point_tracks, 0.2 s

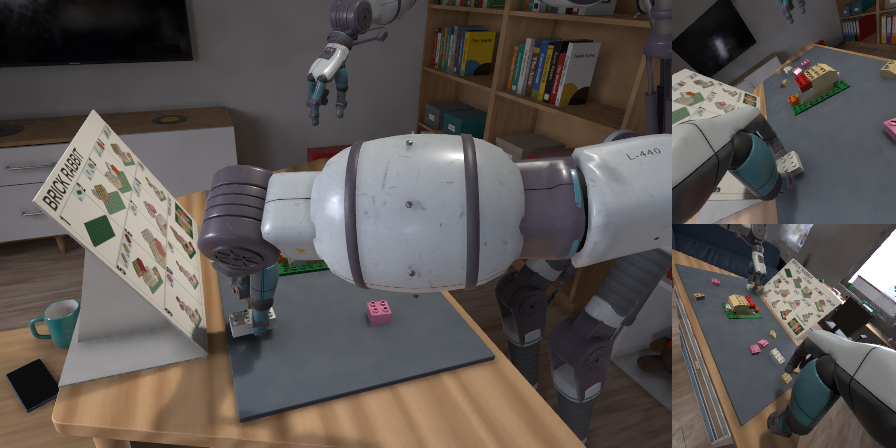R -21 -276 1146, -1 88 47, -64 36 -68, 48, tips 21 11 153, 21 105 154, 9 54 92. L -117 130 662, -2 87 49, 37 47 -81, 13, tips 21 -34 153, 23 -79 155, 9 -55 80. Camera 471, 1 -88 -47
0: (326.6, 64.2, 1.090)
1: (335.4, 111.4, 1.170)
2: (317.8, 116.6, 1.123)
3: (0.021, 0.011, 0.153)
4: (0.021, 0.105, 0.154)
5: (0.009, 0.054, 0.092)
10: (248.6, 242.0, 0.603)
11: (257.3, 318.7, 0.649)
12: (252.3, 304.8, 0.675)
13: (0.021, -0.034, 0.153)
14: (0.023, -0.079, 0.155)
15: (0.009, -0.055, 0.080)

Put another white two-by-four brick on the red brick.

0: (326.7, 64.3, 1.091)
1: (335.4, 111.5, 1.170)
2: (317.9, 116.6, 1.123)
3: (0.021, 0.010, 0.153)
10: (258.0, 221.3, 0.621)
11: (264.7, 294.8, 0.672)
12: (261.8, 287.0, 0.689)
13: (0.024, -0.063, 0.143)
14: (0.028, -0.051, 0.144)
15: (0.009, -0.056, 0.079)
